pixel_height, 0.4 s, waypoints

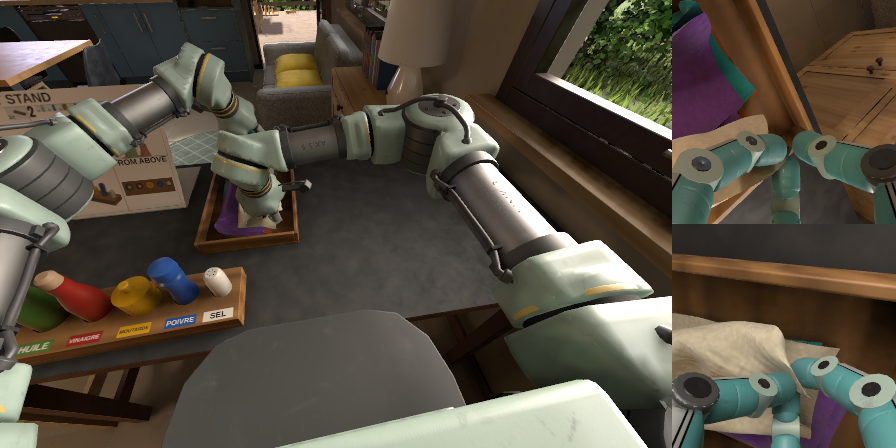R -161 421 418, -10 90 43, -34 38 -86, 0, tips 0 0 139, 10 8 148, -7 6 146. L -219 339 607, 6 81 58, -24 -55 80, 5, tips 0 15 147, 8 -3 146, -8 -3 146. Base. Head -10 48. Camera 477, 0 75 66, 100 0 0

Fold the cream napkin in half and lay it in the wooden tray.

R268209057t500505497i494494496m503496498 L253136139500500500495t500499500i496500498m503501499 B500500500 E500500
